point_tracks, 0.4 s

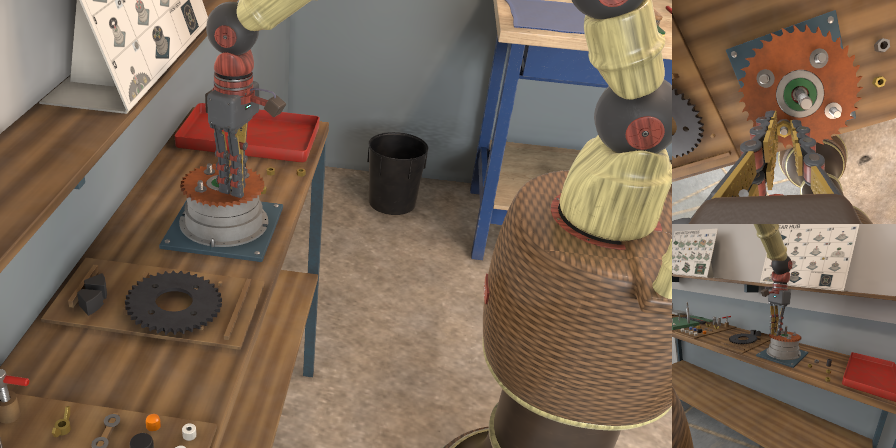R -179 -76 1349, -6 84 54, 40 -48 78, 16. Base. Camera 800, 6 -84 -54
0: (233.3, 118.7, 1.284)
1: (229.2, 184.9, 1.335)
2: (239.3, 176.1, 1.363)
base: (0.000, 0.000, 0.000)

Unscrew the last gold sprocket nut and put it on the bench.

0: (233.0, 119.1, 1.282)
1: (236.7, 184.6, 1.337)
2: (230.7, 177.2, 1.358)
